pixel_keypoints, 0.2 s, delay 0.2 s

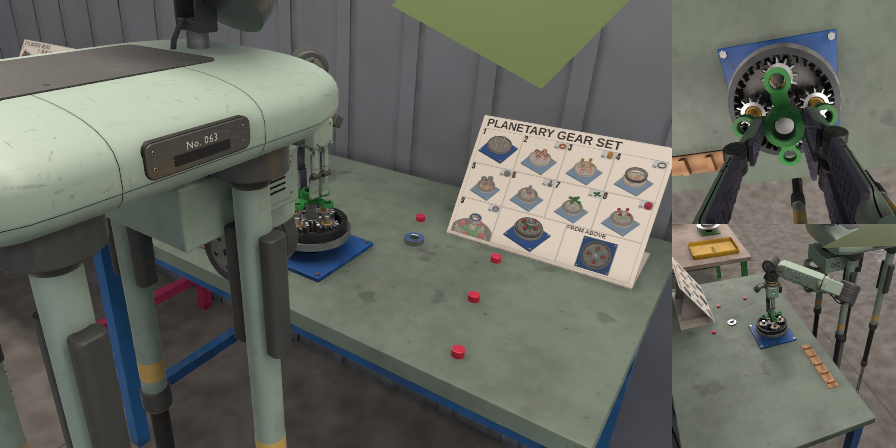R -54 -81 1185, -1 90 44, 69 32 -64, 39. Base. Camera 600, 1 -90 -44

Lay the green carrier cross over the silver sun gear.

R473364503466441500481451506 B500500500
